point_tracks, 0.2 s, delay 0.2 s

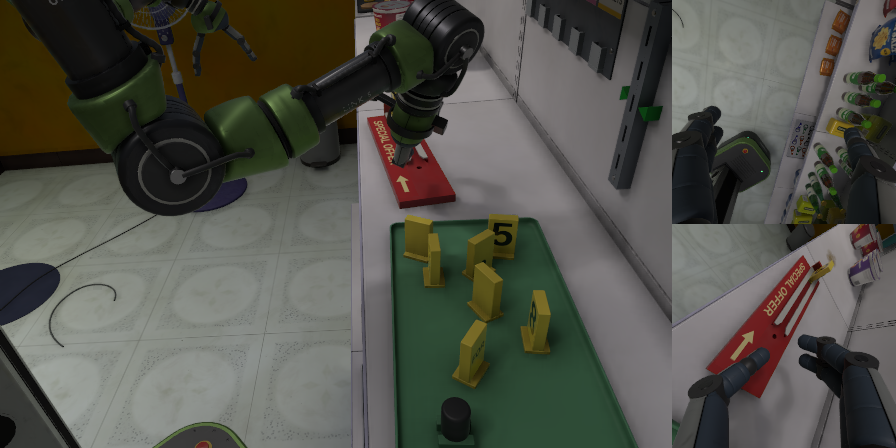R 127 -139 817, 15 10 98, 45 -89 3, 30, tips 0 -24 145, 12 23 146, -12 23 146. L -291 -423 1332, 18 73 65, 97 -23 -1, 126, tips 0 75 145, 12 -74 147, -12 -74 147. Base. Camera 1438, -10 -82 -57
0: (413.9, 113.0, 0.699)
1: (407.1, 150.6, 0.817)
2: (420.9, 122.8, 0.818)
3: (0.000, -0.024, 0.145)
4: (0.012, 0.023, 0.146)
5: (-0.012, 0.023, 0.146)
10: (207.7, 15.5, 1.254)
11: (250.7, 54.8, 1.331)
12: (196.6, 67.9, 1.333)
13: (0.000, 0.075, 0.145)
14: (0.012, -0.074, 0.147)
15: (-0.012, -0.074, 0.147)
base: (0.000, 0.000, 0.000)

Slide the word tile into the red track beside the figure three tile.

0: (421.2, 119.4, 0.655)
1: (417.7, 168.5, 0.766)
2: (421.4, 137.6, 0.776)
10: (207.6, 15.5, 1.254)
11: (250.6, 54.8, 1.331)
12: (196.4, 67.9, 1.333)
